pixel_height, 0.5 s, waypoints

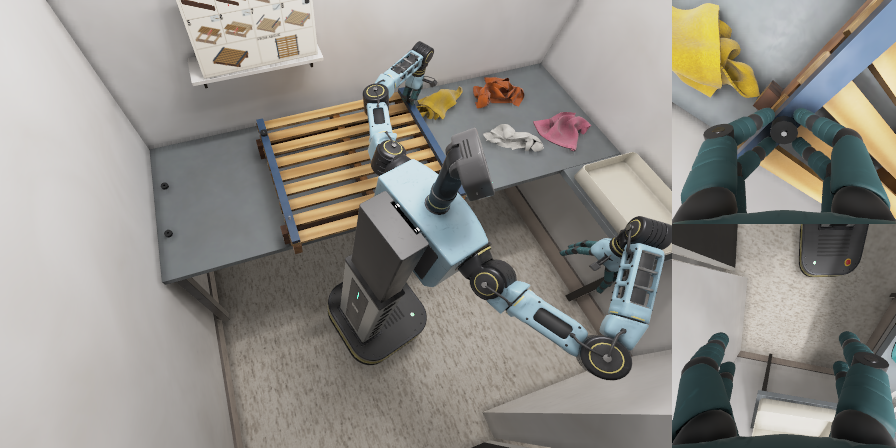R 737 930 363, 0 100 0, -53 0 85, 112, tips 19 -66 131, 19 66 131, -19 66 131, -19 -66 131. L 348 1090 1216, 0 100 -1, -49 -1 -87, 19, tips 18 18 131, 19 -17 131, -19 -17 131, -19 17 131. Base. Camera 1245, 2 88 47, 100 -2 0

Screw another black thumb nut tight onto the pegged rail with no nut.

R586266315500500500500i500500500 L409098155501357500501t500500500i500500500m500500500r500500500 B500500500
